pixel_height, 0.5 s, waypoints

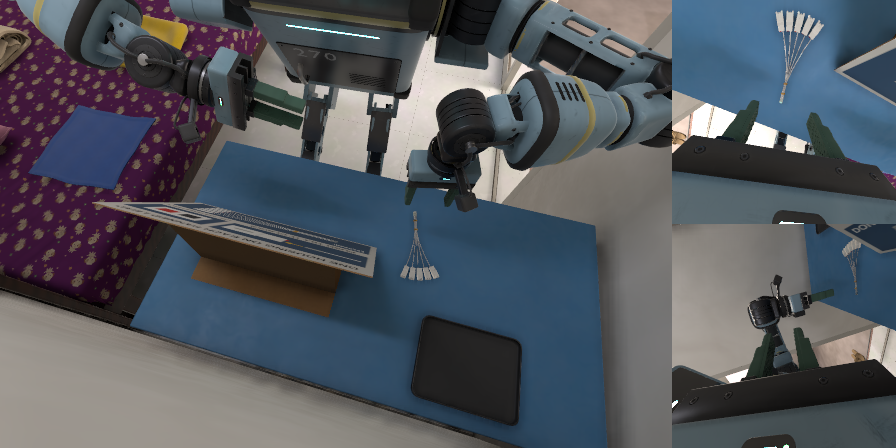R -62 397 377, 95 20 -25, -19 98 6, 27. L 179 580 334, 0 100 0, -100 0 5, 66. Base. Camera 699, 0 90 43, 100 0 0

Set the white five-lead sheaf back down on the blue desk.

done
